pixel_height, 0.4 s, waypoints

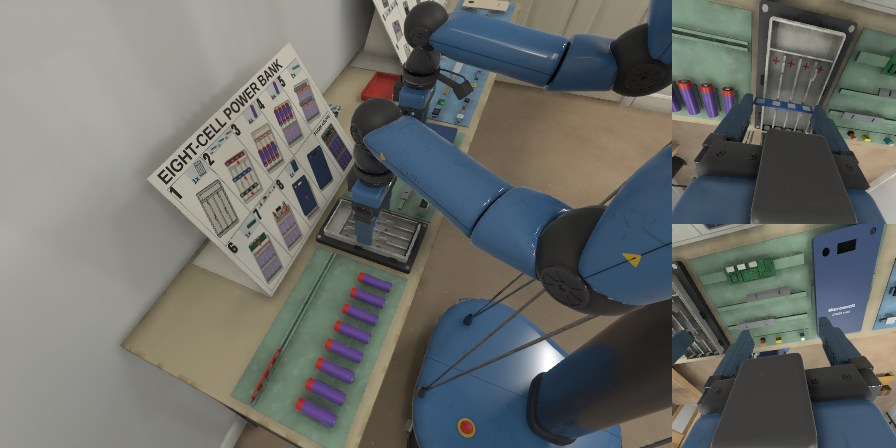R 133 522 643, 0 100 0, 42 0 91, 94. L 37 560 437, 0 100 0, 43 1 90, 84. Base. Camera 626, -5 79 61, 100 7 0

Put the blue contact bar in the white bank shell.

R412132104 L379218057500500500490 B500500500
